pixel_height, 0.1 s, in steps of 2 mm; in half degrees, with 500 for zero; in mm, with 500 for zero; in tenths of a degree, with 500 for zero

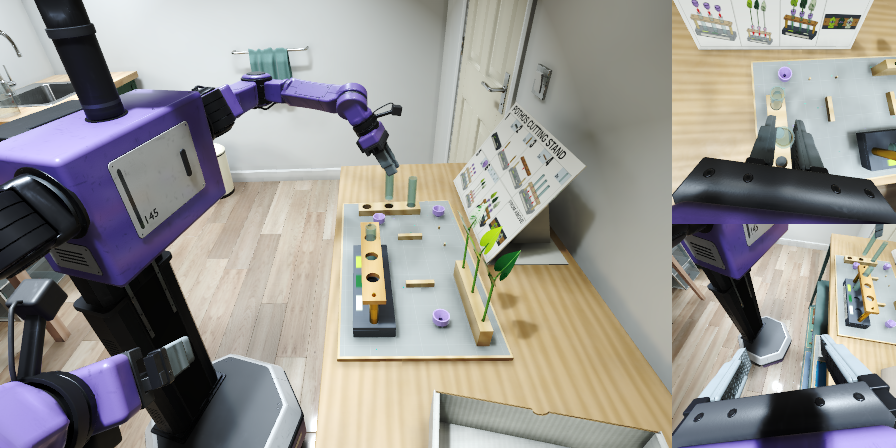R -235 343 236, -8 66 75, 95 -17 25, 94. L 128 472 932, 50 85 -15, -29 0 -96, 24. Base. Camera 1449, -3 57 82, 100 6 0

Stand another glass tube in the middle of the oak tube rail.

R135368553 L392149517500500500494 B500500500
